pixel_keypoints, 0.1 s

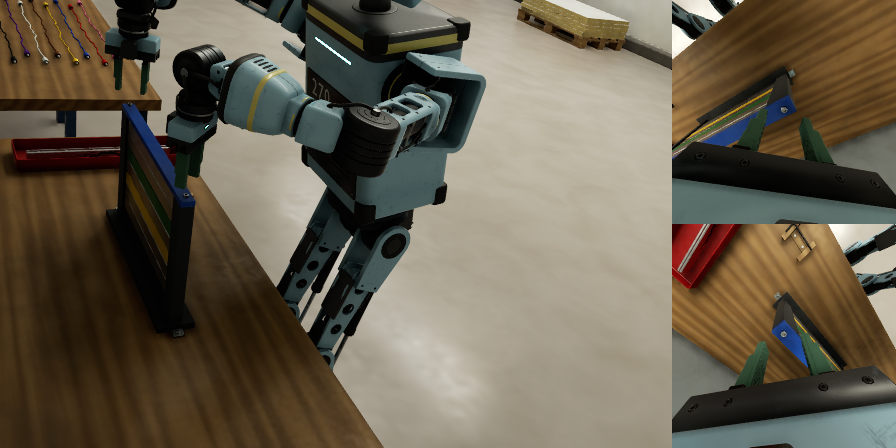R -472 -317 1569, -19 85 49, 98 17 9, 46. L -274 -89 1258, -21 85 49, -25 44 -86, 46. Base. Camera 946, 20 -85 -49

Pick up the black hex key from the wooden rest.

R300219505290295503306299502 L361336493346436493360416493 B500500500
